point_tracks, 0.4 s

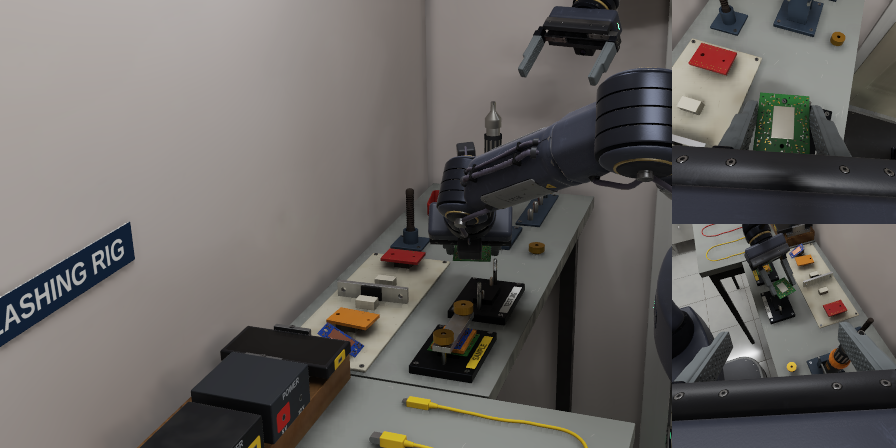R 352 -240 1546, -48 79 -37, -78 -20 59, 110. L 199 33 1427, 16 33 93, 98 2 -18, 53. Camera 619, -5 -94 -35
0: (587.4, 16.6, 1.591)
1: (596.6, 75.1, 1.507)
2: (521.3, 66.7, 1.585)
10: (469.1, 217.4, 1.315)
11: (497.0, 246.1, 1.420)
12: (446.4, 244.7, 1.433)

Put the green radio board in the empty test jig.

0: (587.4, 16.7, 1.591)
1: (596.6, 75.2, 1.507)
2: (521.3, 66.7, 1.585)
10: (470.0, 233.9, 1.318)
11: (510.1, 263.9, 1.410)
12: (464.1, 258.8, 1.436)
